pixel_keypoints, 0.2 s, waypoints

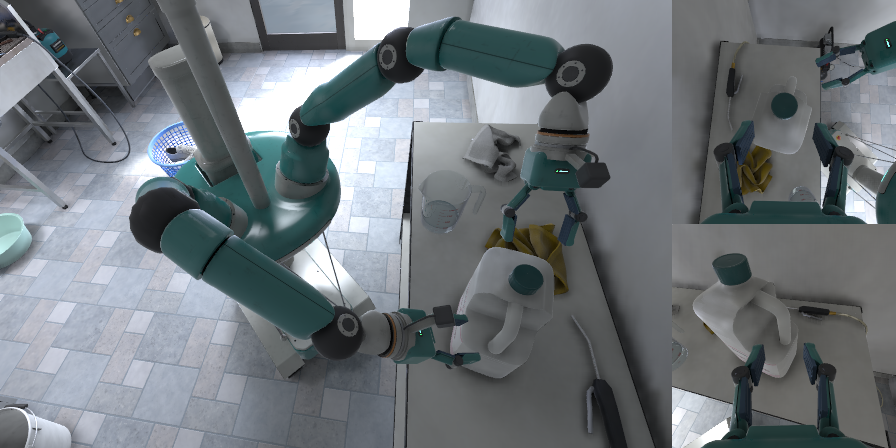R 211 190 558, 90 17 40, 10 81 -57, 50. L 316 19 529, -1 93 37, -99 -7 14, 74. Camera 806, -9 -58 -81

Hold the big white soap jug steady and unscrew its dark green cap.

R585664529635641523649702523 L716431514666538510730545507
